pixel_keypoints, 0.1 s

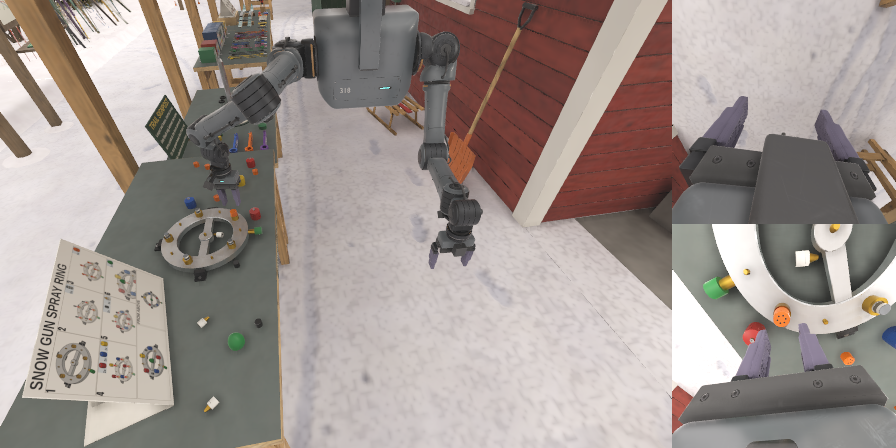R -388 -85 1167, 3 73 68, -100 -1 6, 40. L 355 121 998, 3 73 69, -100 8 -4, 94. Base. Camera 832, -3 -73 -69

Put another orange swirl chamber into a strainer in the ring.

R390411525405452523391451523 L619516501 B500500500
